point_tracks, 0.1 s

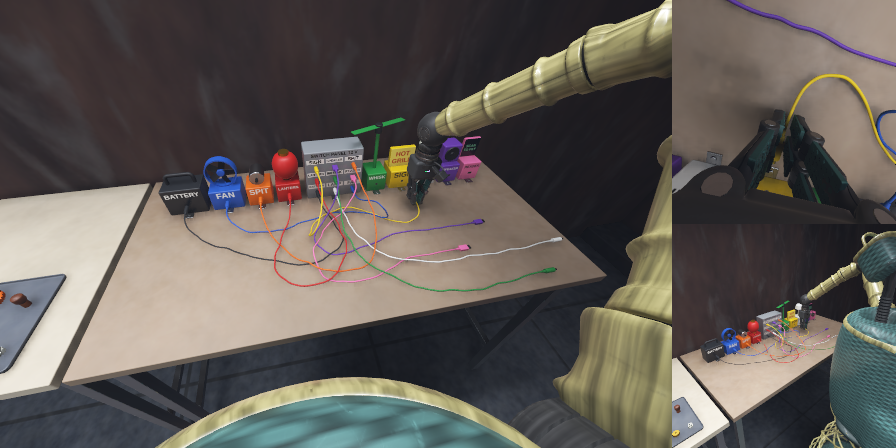R 259 -92 878, -1 69 72, -98 13 -14, 11. Base. Head -13 44. Camera 590, 0 -71 -70
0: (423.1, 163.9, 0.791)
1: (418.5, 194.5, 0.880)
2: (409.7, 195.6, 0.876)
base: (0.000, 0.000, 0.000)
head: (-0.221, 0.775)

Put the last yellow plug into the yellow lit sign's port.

0: (421.7, 162.4, 0.796)
1: (415.7, 193.2, 0.884)
2: (410.0, 193.9, 0.882)
